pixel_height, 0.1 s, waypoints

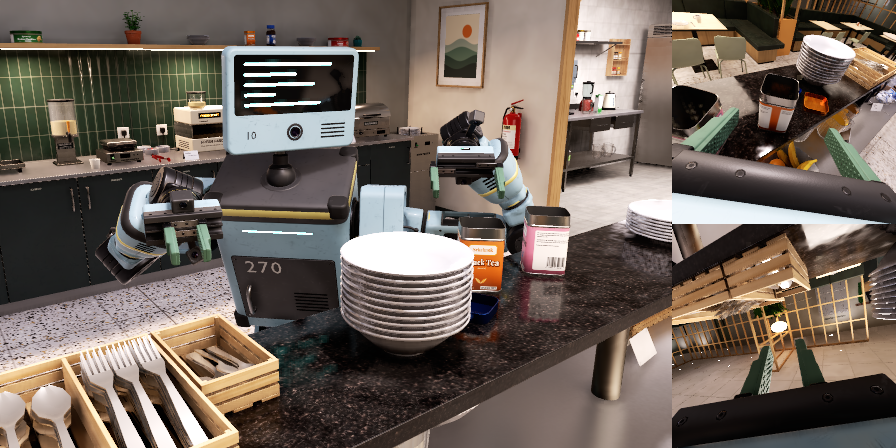R -198 252 749, 32 20 -93, 94 0 33, 30. L 251 241 1082, -10 42 -90, -99 1 11, 110. Camera 383, 0 27 96, 100 0 0

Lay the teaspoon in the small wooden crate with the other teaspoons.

R189247133500500501500 L468190142501500500500
